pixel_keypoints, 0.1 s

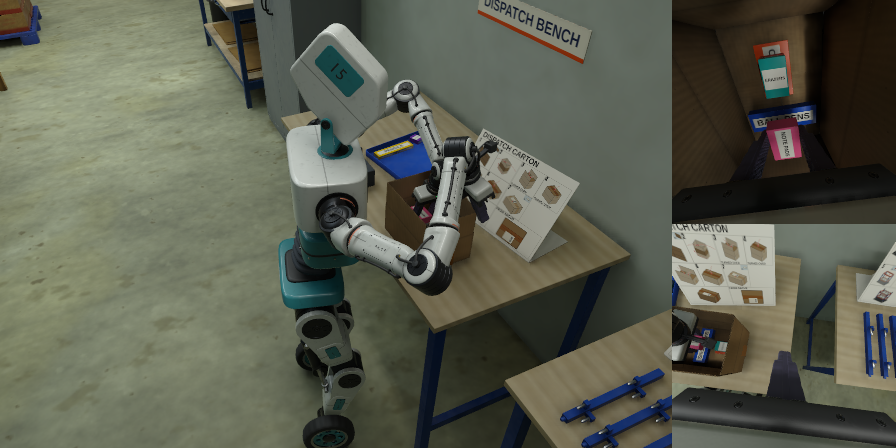R 391 -20 1374, 42 59 69, 38 58 -72, 0. L 299 -29 1780, -11 52 85, -92 27 -29, 51. Base. Camera 2074, -3 -77 -64

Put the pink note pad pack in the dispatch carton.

R634445500642483502648492498 L593470513577501513592494512 B500500500
